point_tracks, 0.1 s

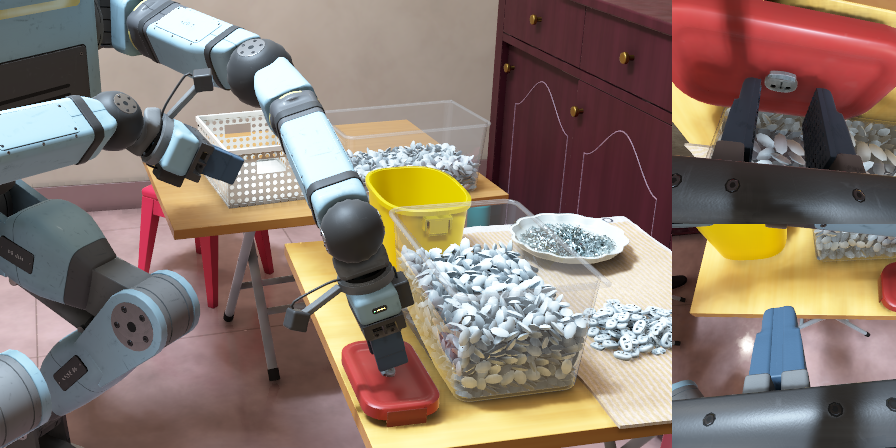R -146 -76 1330, 81 32 49, 38 35 -86, 0. L 65 159 1236, 26 87 42, -21 -37 91, 34. Camera 671, 1 -93 -38
0: (149.3, 135.2, 1.271)
1: (226.5, 164.9, 1.339)
2: (230.7, 169.3, 1.322)
10: (362.4, 267.8, 1.186)
11: (380.5, 338.1, 1.260)
12: (391.3, 358.9, 1.211)

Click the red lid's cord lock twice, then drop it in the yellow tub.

10: (369.8, 275.7, 1.189)
11: (387.5, 345.3, 1.263)
12: (398.6, 366.3, 1.214)
